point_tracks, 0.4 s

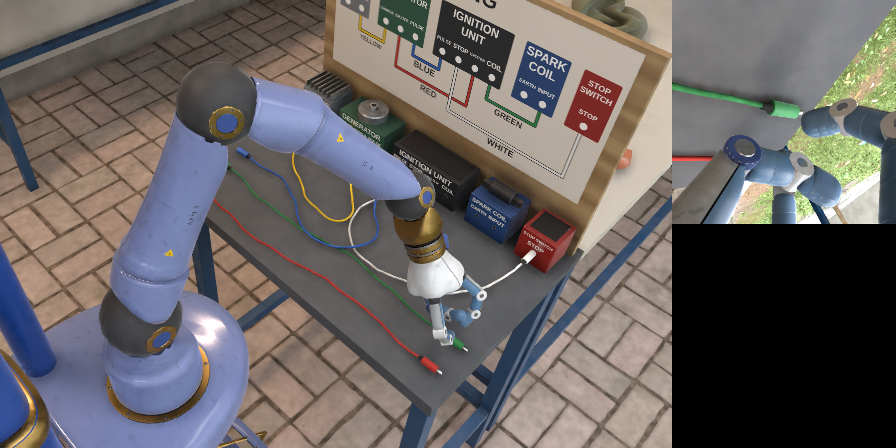R 188 172 1056, 32 85 41, 65 12 -75, 32, tips 0 28 102, 19 11 133, -19 11 132. Base. Camera 910, 5 -68 -73
0: (431.7, 268.1, 1.007)
1: (438.6, 325.5, 1.076)
2: (464.0, 333.2, 1.037)
3: (0.000, 0.028, 0.102)
4: (0.019, 0.011, 0.133)
5: (-0.019, 0.011, 0.132)
base: (0.000, 0.000, 0.000)

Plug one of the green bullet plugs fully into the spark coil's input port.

0: (428.8, 280.7, 1.032)
1: (435.7, 336.3, 1.100)
2: (460.5, 344.4, 1.060)
3: (0.000, 0.029, 0.102)
4: (0.020, 0.011, 0.133)
5: (-0.019, 0.011, 0.133)
